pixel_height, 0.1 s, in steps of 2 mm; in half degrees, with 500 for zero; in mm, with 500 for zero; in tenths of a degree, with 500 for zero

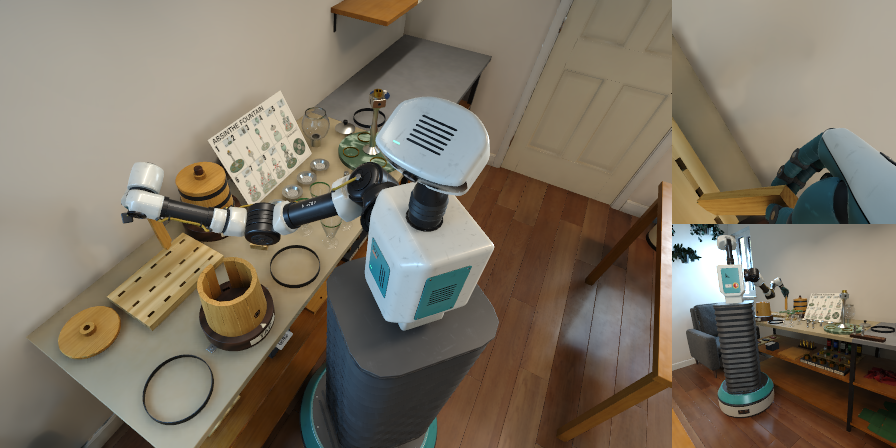R -532 829 785, 13 95 27, -96 6 26, 9, tips 15 34 125, 21 59 125, 4 59 126, -10 40 66, -22 39 60. Base. Camera 1857, 2 74 68, 100 -3 0

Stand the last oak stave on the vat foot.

R154215517500469499491t500512496i500494498m500495498l500500499 B500500500
